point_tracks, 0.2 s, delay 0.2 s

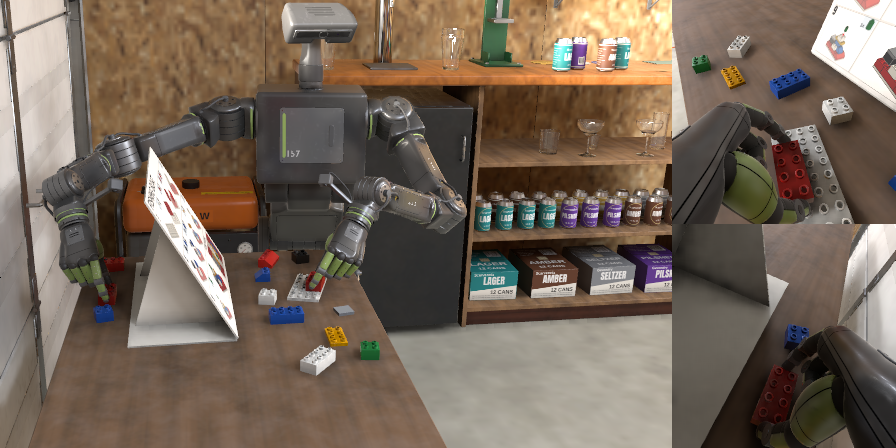R -455 128 1590, 31 88 35, 19 31 -93, 40, tips 15 8 125, 15 82 125, 6 45 63, -10 42 56, -22 42 51. L -39 113 1663, -53 81 25, 1 -29 96, 39, tips 14 -8 124, 21 -79 125, 6 -45 63, -10 -43 56, -22 -41 51. Base. Camera 1382, 2 -95 -31
0: (79.4, 234.2, 1.548)
1: (106.0, 281.9, 1.618)
2: (103.6, 293.5, 1.562)
3: (0.015, 0.008, 0.125)
4: (0.015, 0.082, 0.125)
5: (0.006, 0.045, 0.063)
6: (-0.010, 0.042, 0.056)
7: (-0.022, 0.042, 0.051)
10: (347.1, 230.7, 1.632)
11: (316.6, 272.7, 1.691)
12: (315.7, 282.8, 1.634)
13: (0.014, -0.008, 0.124)
14: (0.021, -0.079, 0.125)
15: (0.006, -0.045, 0.063)
16: (-0.010, -0.043, 0.056)
17: (-0.022, -0.041, 0.051)
base: (0.000, 0.000, 0.000)

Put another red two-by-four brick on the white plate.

0: (79.2, 234.8, 1.547)
1: (105.6, 283.9, 1.611)
2: (103.8, 292.5, 1.569)
3: (0.016, 0.024, 0.124)
4: (0.016, 0.067, 0.124)
5: (0.006, 0.044, 0.063)
7: (-0.021, 0.041, 0.052)
10: (346.3, 237.4, 1.637)
11: (316.4, 280.5, 1.689)
12: (315.9, 288.3, 1.647)
13: (0.018, -0.053, 0.113)
14: (0.020, -0.038, 0.111)
15: (0.006, -0.045, 0.062)
17: (-0.021, -0.041, 0.052)
